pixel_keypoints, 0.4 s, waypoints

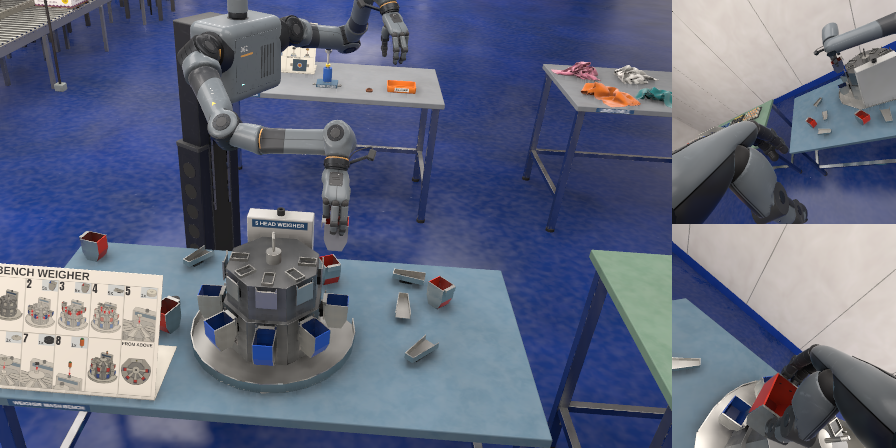R 6 0 1566, -7 86 51, -5 51 -86, 47, tips 16 13 123, 26 76 125, 6 76 125, -14 42 56. L 184 -558 2053, -4 86 51, -45 -47 76, 69, tips 17 -4 124, 27 -89 125, 6 -89 125, -13 -40 67. Base. Camera 1865, 5 -86 -51

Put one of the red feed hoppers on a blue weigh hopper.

R512481510509535505508551513t502521496i499489498m500489497r500499501 L557193500546242502561254498t500500500i500500500m500500500r500500499 B500500500
